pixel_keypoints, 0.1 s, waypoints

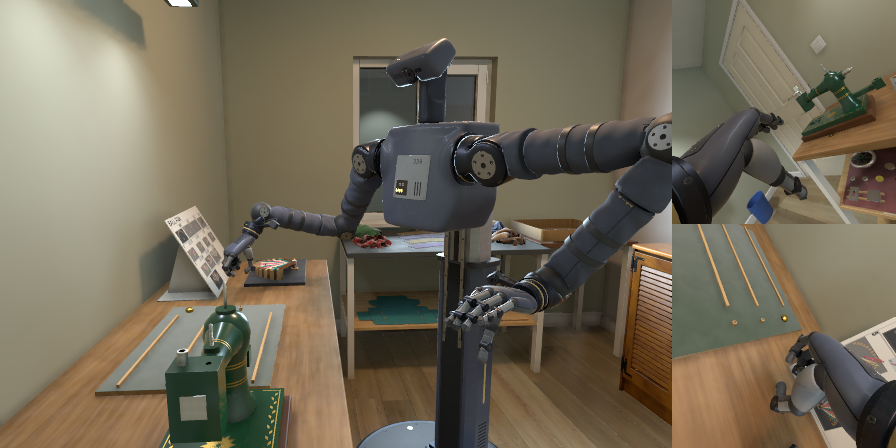R -313 171 1396, 3 99 16, -74 13 -66, 20, tips 16 23 106, 17 71 108, 7 43 74, -10 40 66, -21 39 59. L 225 195 724, -59 75 -28, 58 64 49, 96, tips 15 12 123, 21 -106 124, 4 -106 125, -13 -107 122, -28 -104 102. Base. Camera 459, -1 -99 -16

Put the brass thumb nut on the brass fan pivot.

R394525483403577485389581481t500500500i500500500m500500500r500500500l501500499 L665586500 B500500500
